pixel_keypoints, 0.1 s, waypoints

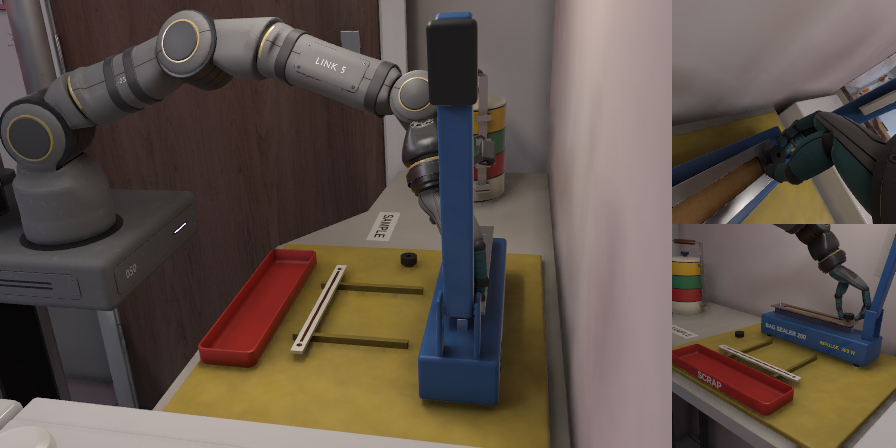R 141 74 768, 7 92 39, 17 38 -91, 26, tips 11 20 105, 18 61 105, 4 56 105. Base. Camera 491, -7 -92 -39

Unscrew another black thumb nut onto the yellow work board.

R625446503622585499628610504t502507498i499497500m500500500 B500500501
